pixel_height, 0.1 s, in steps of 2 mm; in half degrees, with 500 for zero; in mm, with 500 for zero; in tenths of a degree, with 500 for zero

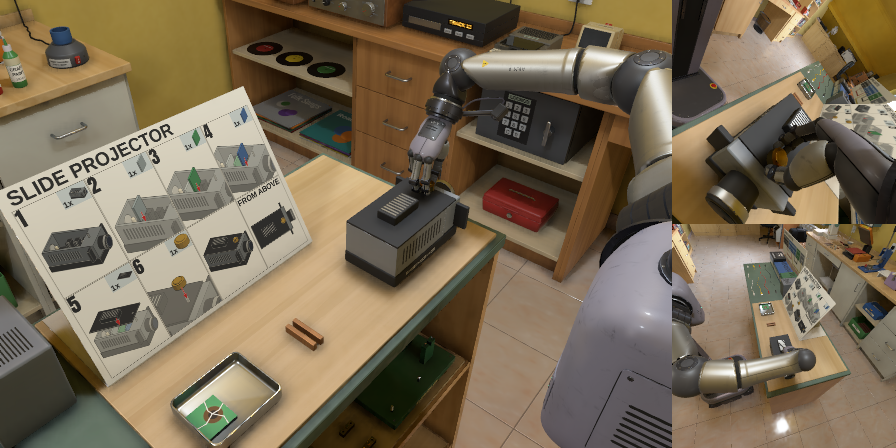R 162 565 838, 1 100 1, -62 2 -79, 21, tips 12 23 104, 20 56 105, 6 58 105, -8 36 47. Base. Camera 1483, 0 62 79, 100 0 0

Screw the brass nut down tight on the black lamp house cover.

R426183459499577501485t500508498i499495499m500498500r500500500 B500500500
